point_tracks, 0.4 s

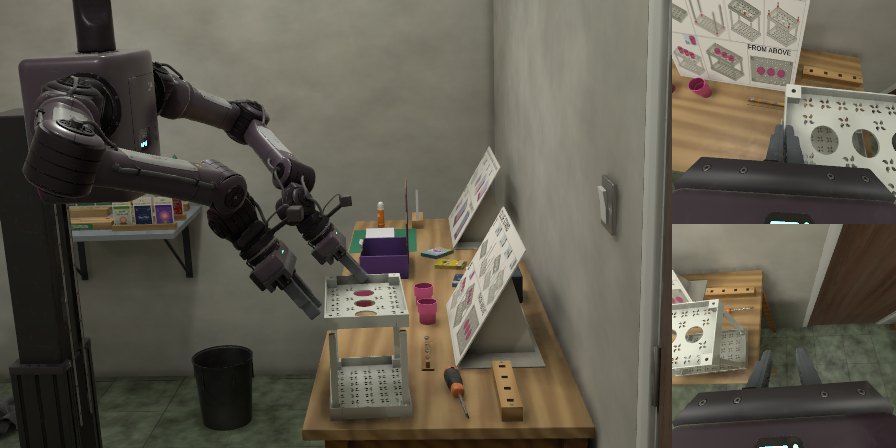R -40 142 1561, 64 75 16, -3 23 -97, 34. L 55 111 1973, 68 71 17, 0 23 -97, 2. Base. Camera 787, -5 -97 -23
0: (265.6, 253.8, 1.542)
1: (312.5, 300.9, 1.587)
2: (310.8, 311.0, 1.535)
10: (322.7, 235.0, 1.953)
11: (360.8, 276.0, 1.962)
12: (360.5, 273.0, 1.984)
base: (0.000, 0.000, 0.000)

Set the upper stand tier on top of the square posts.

0: (265.8, 254.0, 1.542)
1: (312.7, 301.1, 1.587)
2: (311.0, 311.2, 1.535)
10: (322.6, 238.2, 1.957)
11: (361.0, 278.6, 1.967)
12: (360.7, 276.0, 1.987)
